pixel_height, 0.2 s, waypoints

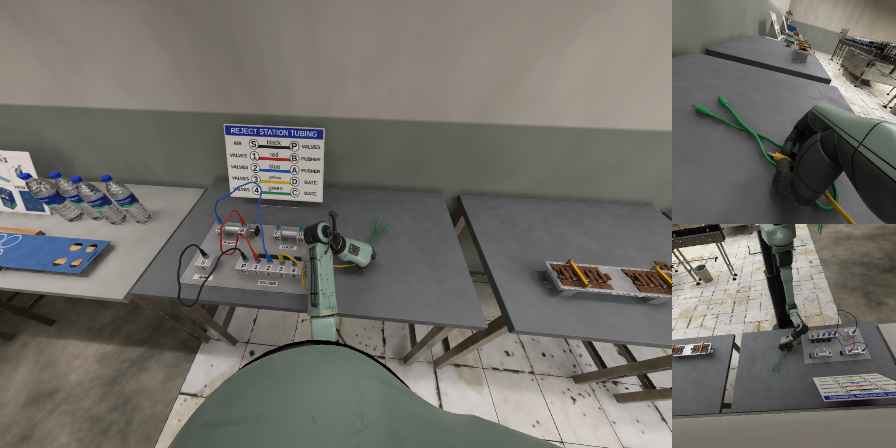R 95 734 494, 12 93 35, 95 0 -32, 0, tips 23 42 129, 25 68 131, 8 53 83, -13 48 74. Base. Head -15 48. Camera 737, 0 74 67, 100 0 0

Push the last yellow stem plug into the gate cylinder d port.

R359255003t503525484i505476484m500500497r500500498 B500500500
